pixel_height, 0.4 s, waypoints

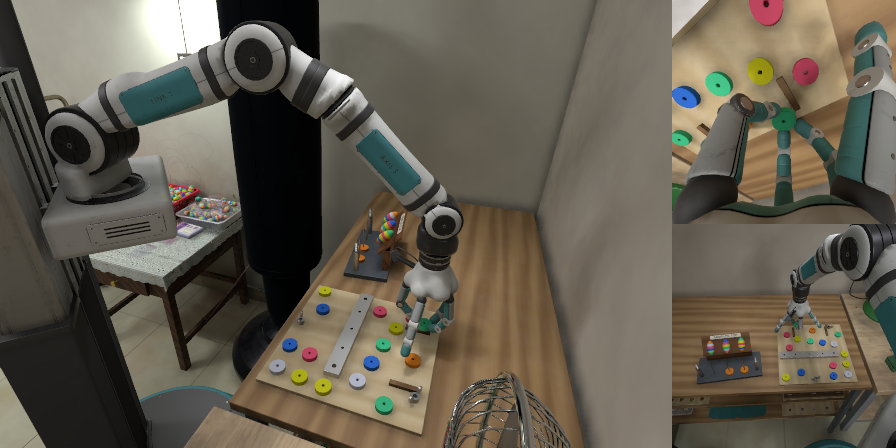R 194 556 618, 0 100 0, 97 0 -25, 25, tips 0 -20 145, 102 -33 138, 12 17 145, -12 16 145, -100 -33 140. Camera 612, 0 46 89, 100 -1 0

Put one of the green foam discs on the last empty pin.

R411268131500500500485t500505498i489503506m498497499r503496499l506502503
